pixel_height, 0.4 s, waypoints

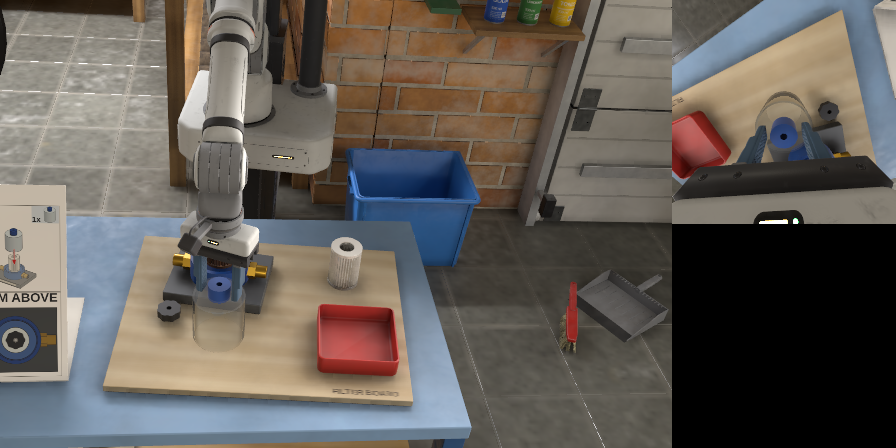R -104 854 975, 0 100 0, -95 0 30, 49. Base. Camera 972, 6 59 81, 100 -10 0

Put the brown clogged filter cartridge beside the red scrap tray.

R219258170
